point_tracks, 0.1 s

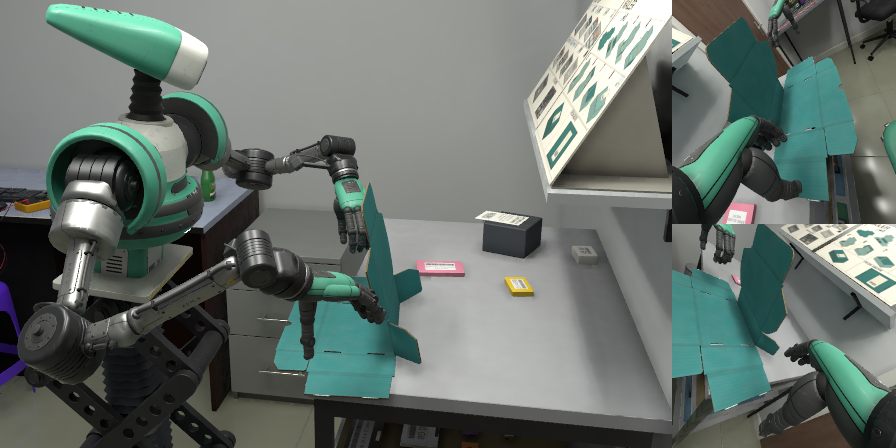R 4 167 1164, 21 87 44, 75 -44 49, 96, tips 16 -12 123, 21 106 124, 5 106 125, -13 107 122, -28 104 102. L 29 40 1634, 3 97 23, -31 -21 93, 62, tips 15 -8 125, 21 -85 125, 4 -86 125, -12 -86 121, -28 -88 109. Base. Camera 636, -1 -95 -30
0: (320.1, 265.5, 1.111)
1: (308.5, 350.7, 1.135)
2: (365.0, 312.6, 1.192)
3: (0.016, -0.012, 0.123)
4: (0.021, 0.106, 0.124)
5: (0.005, 0.106, 0.125)
6: (-0.013, 0.107, 0.122)
7: (-0.028, 0.104, 0.102)
10: (346.6, 187.0, 1.606)
11: (342.2, 237.2, 1.672)
12: (354.6, 245.9, 1.595)
13: (0.015, -0.008, 0.125)
14: (0.021, -0.085, 0.125)
15: (0.004, -0.086, 0.125)
16: (-0.012, -0.086, 0.121)
17: (-0.028, -0.088, 0.109)
base: (0.000, 0.000, 0.000)

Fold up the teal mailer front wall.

0: (318.8, 265.9, 1.109)
1: (307.6, 351.2, 1.134)
2: (364.1, 312.8, 1.191)
3: (0.015, -0.013, 0.123)
4: (0.021, 0.106, 0.125)
5: (0.004, 0.107, 0.125)
6: (-0.012, 0.106, 0.122)
10: (345.7, 186.8, 1.604)
11: (341.5, 237.0, 1.670)
12: (353.9, 245.7, 1.594)
13: (0.014, -0.008, 0.124)
15: (0.004, -0.085, 0.126)
16: (-0.013, -0.086, 0.121)
base: (-0.012, -0.019, -0.006)
